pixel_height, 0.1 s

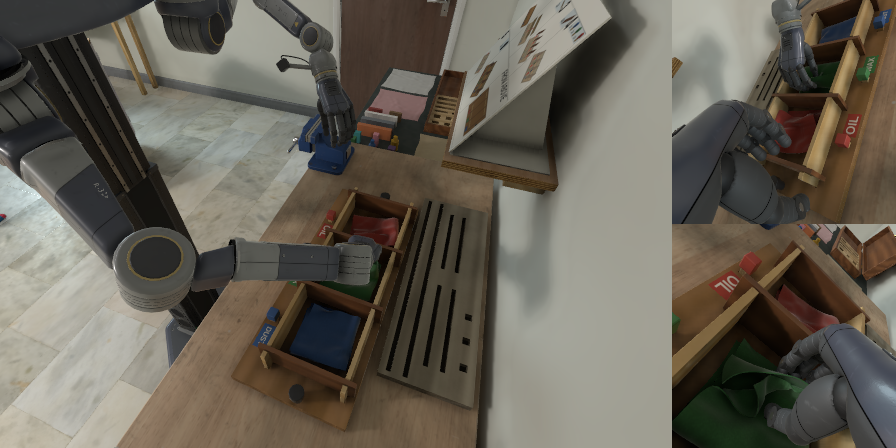R 54 668 469, 2 100 8, 27 -8 96, 22, tips 15 29 124, 21 65 125, 4 66 125, -13 66 122, -28 68 109. L -8 490 768, 3 100 -9, -39 10 92, 50, tips 15 -14 124, 21 -80 125, 4 -80 125, -12 -80 121, -28 -82 109. Base. Camera 720, 1 74 68, 100 -1 0

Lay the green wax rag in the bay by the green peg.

R354266055500500500507t500496500i500504500m500504500r500504500l500504500 L330136229500500500499t500499500i500501500m500500500r500499500l500500500 B500500500
